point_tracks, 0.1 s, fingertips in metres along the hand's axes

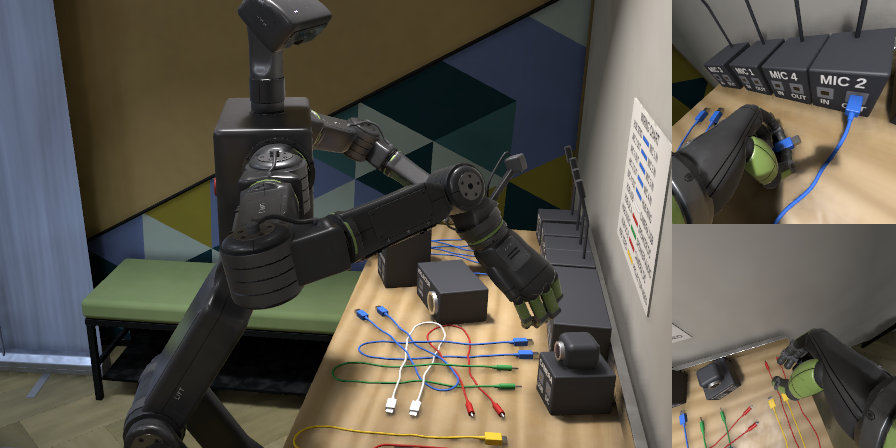R 292 113 1142, 27 62 73, 64 46 -62, 19, tips 15 30 124, 21 64 125, 4 64 125, -12 65 122, -27 67 109. L 422 127 1941, 21 97 9, -81 22 -54, 4, tips 19 -32 107, 19 -58 109, 6 -44 63, -10 -42 56, -22 -42 51. Base. Camera 794, 0 -94 -35
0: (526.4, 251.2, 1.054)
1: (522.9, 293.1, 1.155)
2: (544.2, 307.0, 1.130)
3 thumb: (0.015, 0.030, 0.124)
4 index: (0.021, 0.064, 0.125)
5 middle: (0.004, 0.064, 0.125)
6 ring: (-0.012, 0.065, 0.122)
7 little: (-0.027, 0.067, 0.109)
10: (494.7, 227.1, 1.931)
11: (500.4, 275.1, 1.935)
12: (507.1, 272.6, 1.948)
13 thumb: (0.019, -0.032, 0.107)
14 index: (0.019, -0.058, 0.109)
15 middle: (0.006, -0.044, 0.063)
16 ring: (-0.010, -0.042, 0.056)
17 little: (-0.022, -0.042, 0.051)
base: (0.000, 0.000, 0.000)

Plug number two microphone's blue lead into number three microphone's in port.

0: (526.3, 251.0, 1.055)
1: (522.7, 292.8, 1.155)
2: (544.2, 306.8, 1.130)
3 thumb: (0.015, 0.030, 0.125)
7 little: (-0.028, 0.067, 0.109)
10: (493.4, 216.7, 1.926)
11: (500.1, 264.6, 1.932)
12: (505.4, 262.5, 1.943)
13 thumb: (0.017, -0.041, 0.101)
14 index: (0.022, -0.042, 0.100)
16 ring: (-0.011, -0.043, 0.055)
17 little: (-0.021, -0.042, 0.051)
